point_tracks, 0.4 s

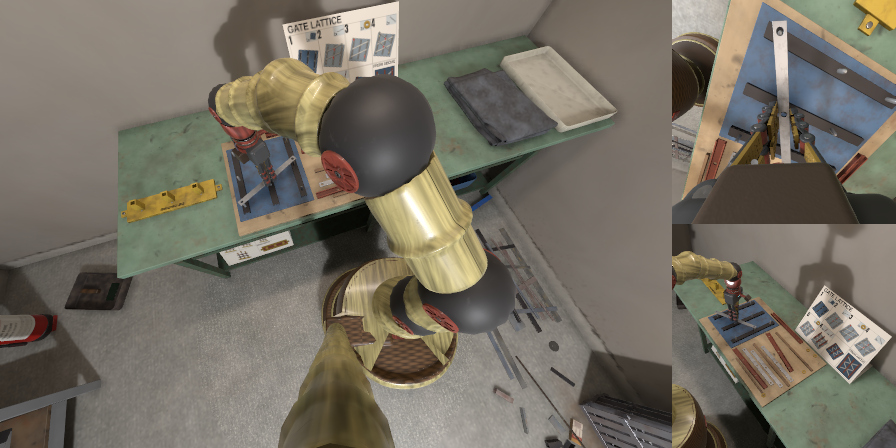R -230 -157 744, 0 36 93, -74 -63 24, 18. Base. Camera 717, 0 -36 -93
0: (253.5, 152.1, 0.632)
1: (269.6, 178.9, 0.740)
2: (262.1, 172.4, 0.749)
base: (0.000, 0.000, 0.000)

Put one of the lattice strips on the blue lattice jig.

0: (254.4, 154.4, 0.641)
1: (269.5, 180.0, 0.750)
2: (263.5, 174.7, 0.757)
